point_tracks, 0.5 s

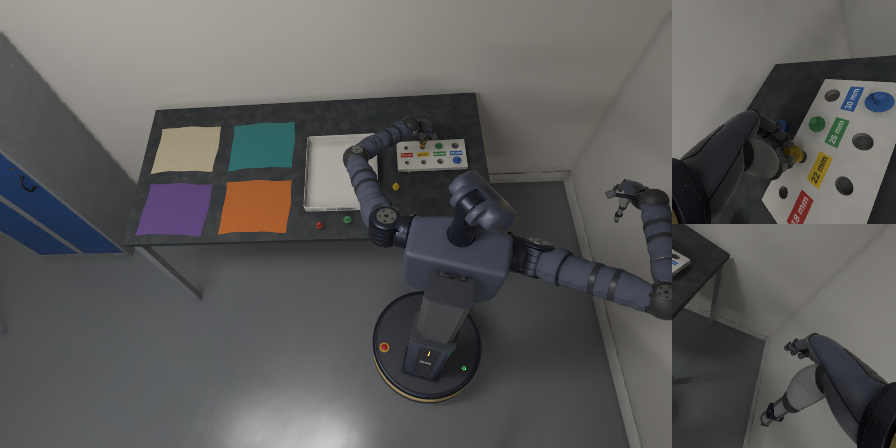R 926 -68 1518, 9 46 88, 27 -87 42, 96, tips 15 -12 123, 21 106 124, 4 106 125, -13 107 122, -28 104 102. L 381 -370 2021, 10 46 88, -56 76 -33, 4, tips 15 -35 124, 24 -57 125, 6 -50 124, -10 -43 56, -22 -42 51. Base. Camera 1734, -9 -46 -88
0: (633.9, 183.0, 1.412)
1: (616.1, 217.7, 1.494)
2: (616.7, 187.8, 1.542)
3: (0.015, -0.012, 0.123)
4: (0.021, 0.106, 0.124)
5: (0.004, 0.106, 0.125)
6: (-0.013, 0.107, 0.122)
7: (-0.028, 0.104, 0.102)
10: (424.1, 120.7, 1.915)
11: (420.7, 140.5, 2.017)
12: (423.4, 136.7, 2.025)
13: (0.015, -0.035, 0.124)
14: (0.024, -0.057, 0.125)
15: (0.006, -0.050, 0.124)
16: (-0.010, -0.043, 0.056)
17: (-0.022, -0.042, 0.051)
base: (0.000, 0.000, 0.000)

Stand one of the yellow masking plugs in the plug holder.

0: (634.0, 183.1, 1.412)
1: (616.2, 217.7, 1.494)
2: (616.8, 187.9, 1.542)
10: (423.8, 121.1, 1.918)
11: (421.0, 140.5, 2.020)
12: (423.3, 137.3, 2.027)
13: (0.015, -0.043, 0.121)
14: (0.023, -0.050, 0.123)
15: (0.006, -0.047, 0.123)
16: (-0.011, -0.043, 0.055)
17: (-0.022, -0.042, 0.050)
